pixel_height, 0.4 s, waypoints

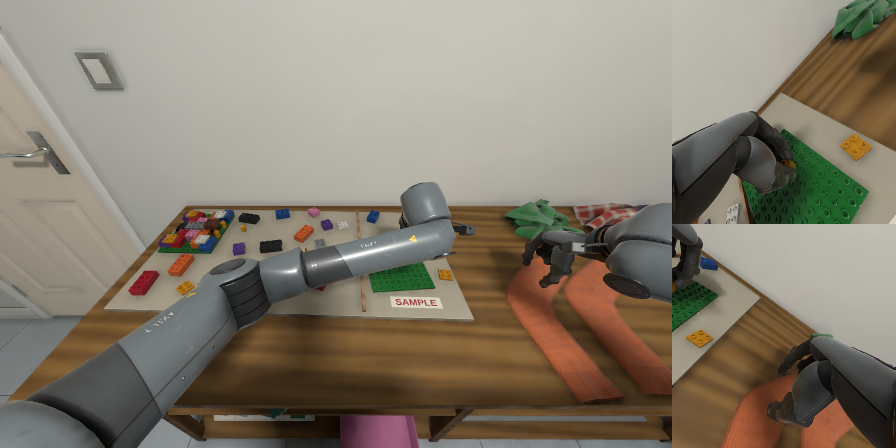R 448 400 350, 0 100 1, 17 -1 99, 26, tips 17 17 124, 26 75 124, 6 44 75, -13 40 67. L 202 430 453, -1 100 -1, -27 -2 -96, 8, tips 17 -33 124, 25 -58 125, 6 -56 125, -13 -42 57. Base. Head 3 38. Camera 506, 0 61 79, 100 0 0

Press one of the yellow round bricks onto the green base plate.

R538270106500500500501t500500500i500500500m500500500r500500500 L425255057500500499492t501492497i500504499m500505498r500500499 B500500500
